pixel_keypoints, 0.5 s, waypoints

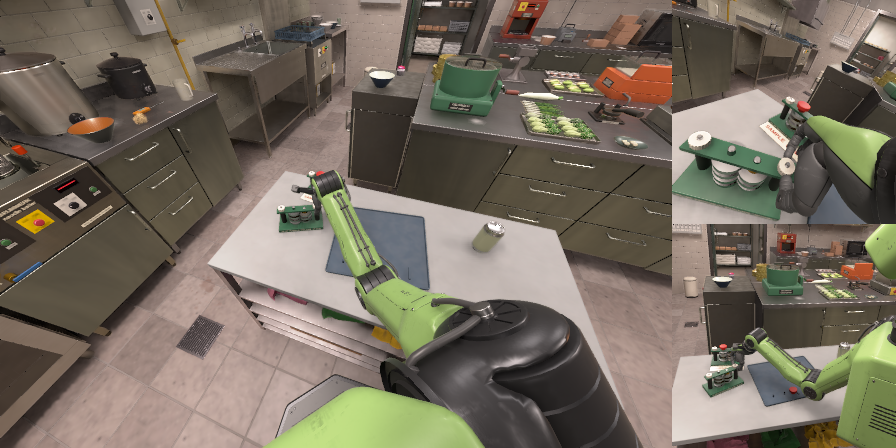R -72 -57 796, -22 63 74, 7 -75 66, 12, tips 12 29 107, 19 66 109, 7 45 62, -10 44 56. Head -28 49. Camera 633, 0 -66 -75

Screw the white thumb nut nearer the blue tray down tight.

R485436500478480496481468505t505494500i498505499m500499510r500496508
